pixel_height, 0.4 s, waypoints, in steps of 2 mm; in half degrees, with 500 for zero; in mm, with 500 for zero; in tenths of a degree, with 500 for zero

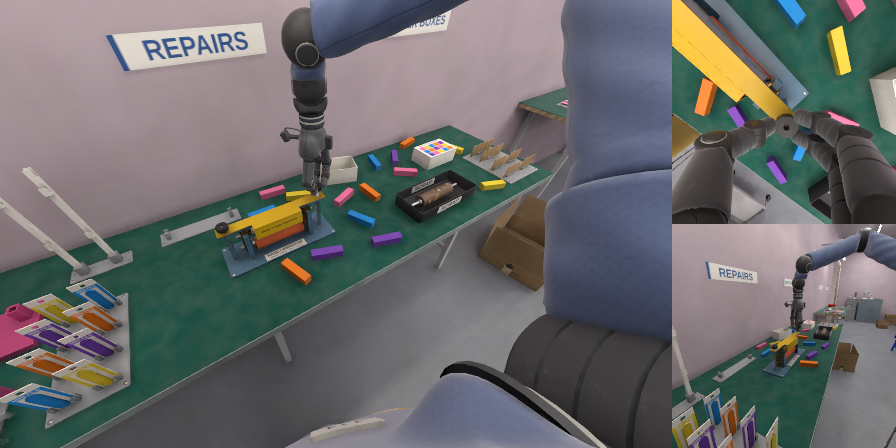R -58 439 598, 0 100 0, 29 0 96, 20, tips 0 -21 176, 15 21 177, -15 21 178. Base. Camera 1369, 0 71 71, 100 0 0

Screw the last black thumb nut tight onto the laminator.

R315184464500500500485t500513496i500490497m500489497 B500500500
